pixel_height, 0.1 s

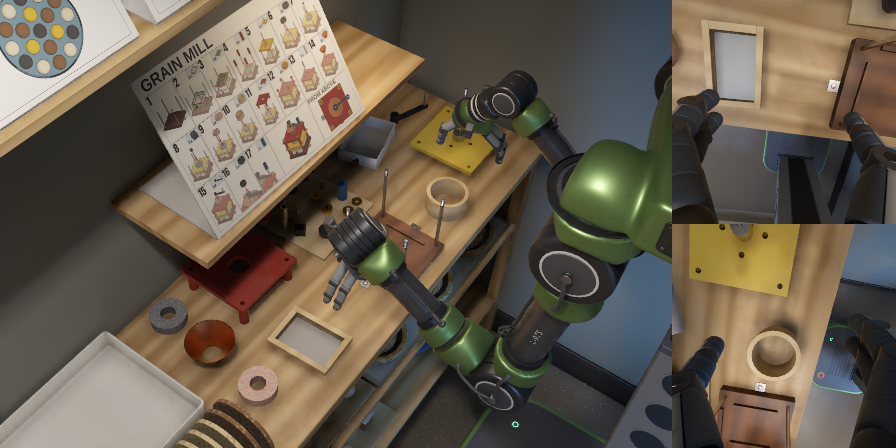R 314 1278 1333, 9 97 24, 94 0 -35, 118, tips 0 -68 146, 12 67 146, -12 67 146. L 48 1278 971, -17 98 11, 54 0 84, 118, tips 0 68 146, 12 -67 146, -12 -67 146. Base. Camera 1427, 1 76 65, 100 -1 0

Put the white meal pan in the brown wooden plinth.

R469148141500500500501t500500500i500500500m500500500 L351278141t500500500i500501500m500501500 B500500500
